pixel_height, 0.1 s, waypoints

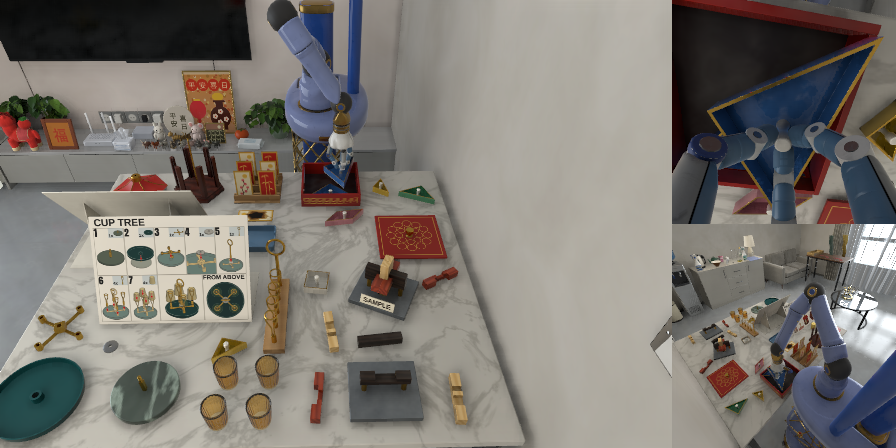R 23 925 1435, 1 100 -1, 94 -1 -34, 8, tips 0 -14 146, 11 6 146, -8 5 146. Base. Camera 1027, 0 64 77, 100 0 0

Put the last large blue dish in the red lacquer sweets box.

R341169087504495500492t500513493i484489489m515491490 B500500500
